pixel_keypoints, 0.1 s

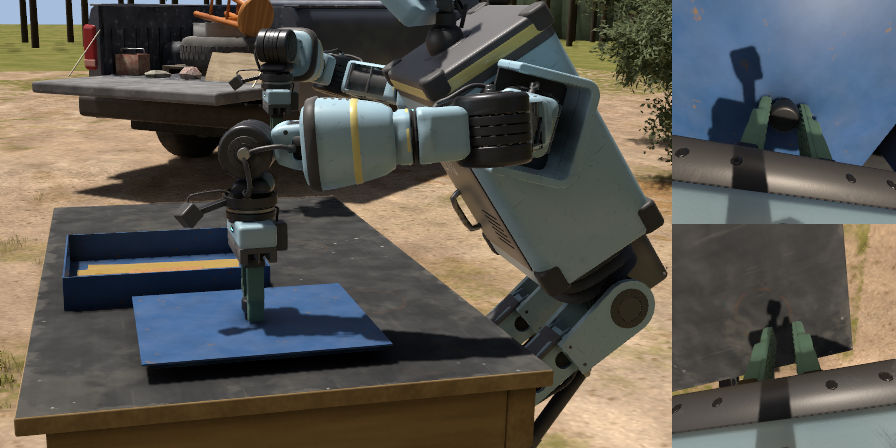R -126 -164 2009, -1 98 22, -17 -22 96, 20. L -108 109 1243, 1 98 22, -24 -21 95, 29. Base. Camera 1223, 1 -97 -22

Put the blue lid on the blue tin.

R440297500 L412437495414569484416575506 B500500500
